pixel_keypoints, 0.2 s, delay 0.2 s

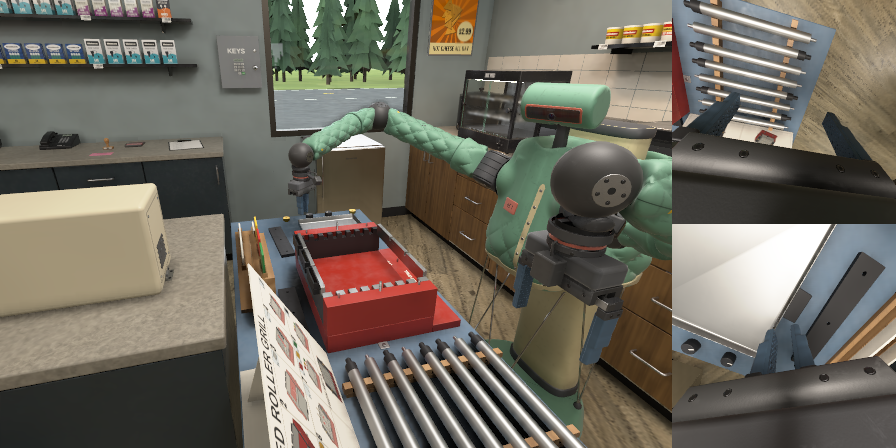R -124 -52 1378, 0 92 40, -52 34 -78, 20. L 302 139 511, 0 92 40, 28 38 -88, 110. Base. Camera 613, 0 -92 -40

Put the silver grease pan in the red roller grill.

R465447525471490518461493529 L735533501755696501680608501 B500500500
